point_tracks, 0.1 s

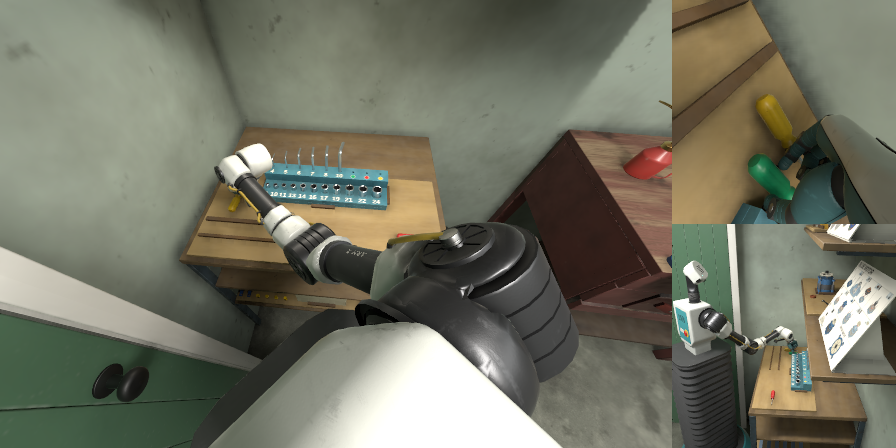R -286 -104 831, 14 22 97, -99 3 13, 16, tips 15 25 124, 15 69 125, 7 44 74, -10 40 66, -21 40 59. Base. Head -43 55. Camera 658, 0 -57 -82
0: (231.5, 178.7, 0.715)
1: (255.8, 192.3, 0.829)
2: (245.7, 192.8, 0.834)
3: (0.015, 0.025, 0.124)
4: (0.015, 0.069, 0.125)
5: (0.007, 0.044, 0.074)
6: (-0.010, 0.040, 0.066)
7: (-0.021, 0.040, 0.059)
base: (0.000, 0.000, 0.000)
head: (-0.745, 0.966)

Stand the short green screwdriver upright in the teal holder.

0: (232.1, 179.4, 0.717)
1: (256.4, 192.8, 0.831)
2: (246.2, 193.4, 0.836)
5: (0.007, 0.044, 0.073)
head: (-0.744, 0.964)
